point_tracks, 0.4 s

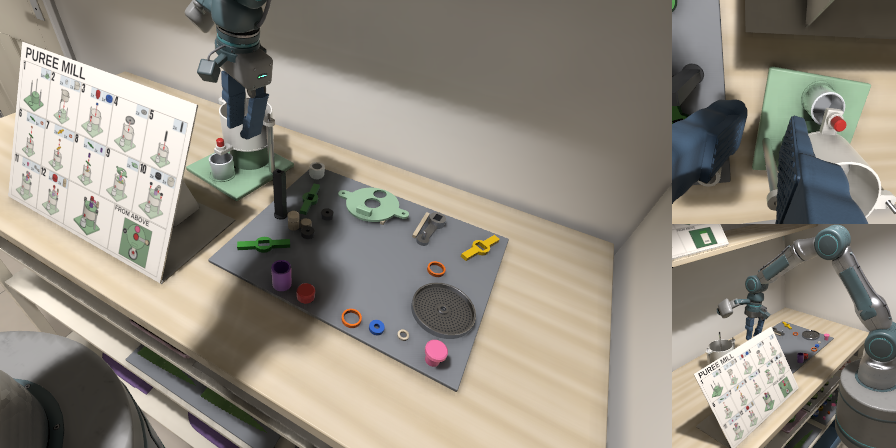R -178 -186 719, -20 62 76, -70 -63 33, 27. Base. Camera 546, 6 -73 -68
0: (237.2, 58.6, 0.628)
1: (244.8, 127.6, 0.711)
2: (228.7, 113.4, 0.727)
base: (0.000, 0.000, 0.000)

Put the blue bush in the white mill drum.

0: (272.1, 93.6, 0.581)
1: (275.8, 163.4, 0.663)
2: (264.3, 145.2, 0.686)
